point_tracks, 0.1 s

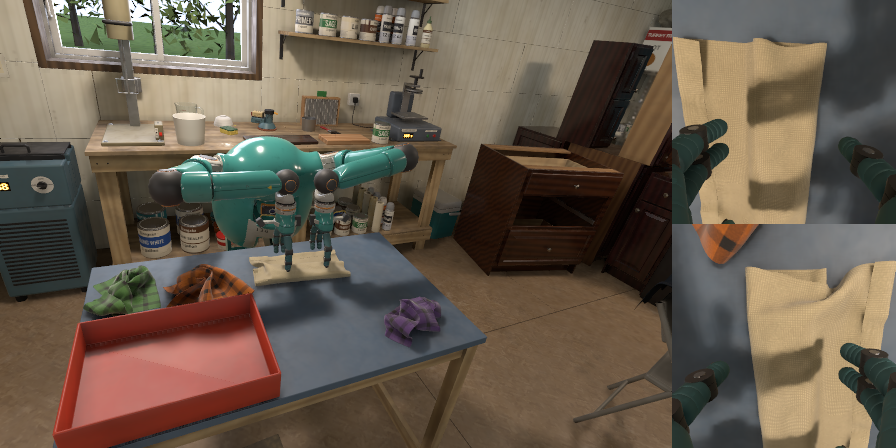R -158 99 1115, -9 92 39, -34 -39 85, 96, tips 0 -57 146, 12 56 147, -12 56 147. L -46 92 1154, -8 91 40, 32 40 -86, 96, tips 0 57 146, 12 -57 147, -12 -57 147. Base. Camera 689, 11 -88 -46
0: (284.2, 219.2, 1.068)
1: (287.1, 265.3, 1.065)
2: (278.8, 247.2, 1.164)
3: (0.000, -0.057, 0.146)
4: (0.012, 0.056, 0.147)
5: (-0.012, 0.056, 0.147)
10: (322.8, 217.0, 1.106)
11: (325.7, 261.5, 1.104)
12: (315.0, 244.0, 1.204)
13: (0.000, 0.057, 0.146)
14: (0.012, -0.057, 0.147)
15: (-0.012, -0.057, 0.147)
base: (0.000, 0.000, 0.000)

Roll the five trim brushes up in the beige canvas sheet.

0: (284.8, 228.2, 1.066)
1: (286.5, 273.4, 1.075)
2: (279.4, 253.3, 1.166)
3: (0.000, -0.052, 0.146)
4: (0.012, 0.052, 0.147)
5: (-0.012, 0.052, 0.147)
10: (323.0, 225.6, 1.104)
11: (324.6, 269.3, 1.114)
12: (315.0, 249.8, 1.206)
13: (0.000, 0.053, 0.146)
14: (0.012, -0.054, 0.147)
15: (-0.012, -0.054, 0.147)
